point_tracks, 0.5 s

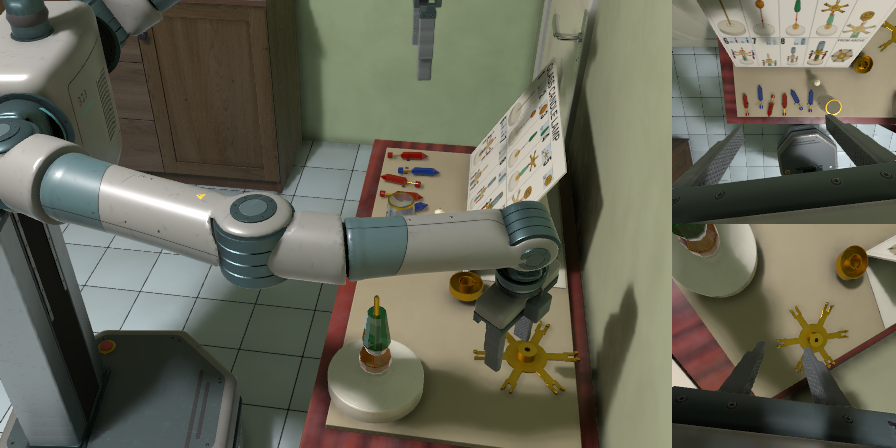R 258 184 1154, 8 66 75, 72 -56 42, 59. L 156 -309 1402, 2 78 63, -2 63 -78, 128. Camera 988, -2 -78 -63
0: (514.8, 299.3, 1.064)
1: (490.1, 362.5, 1.137)
2: (523.1, 329.4, 1.170)
10: (423.9, -9.6, 1.327)
11: (423.3, 73.4, 1.345)
12: (417.9, 36.1, 1.460)

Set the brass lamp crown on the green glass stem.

0: (522.6, 273.8, 1.172)
1: (517.8, 348.4, 1.211)
2: (535.9, 316.7, 1.262)
10: (423.7, -9.6, 1.327)
11: (423.2, 73.3, 1.346)
12: (417.8, 36.1, 1.460)
